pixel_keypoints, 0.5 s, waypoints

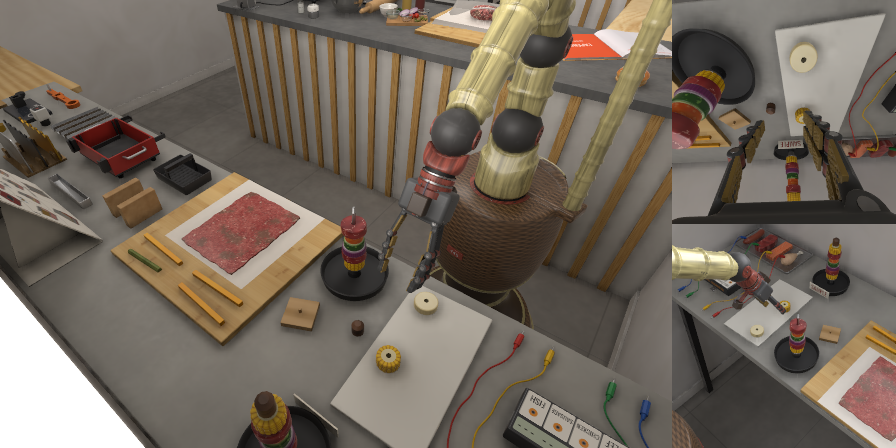R 125 92 798, -29 90 33, 76 42 -49, 63. Base. Camera 759, -4 -73 -68

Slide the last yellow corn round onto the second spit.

R576580460537650452576681456 B500500500
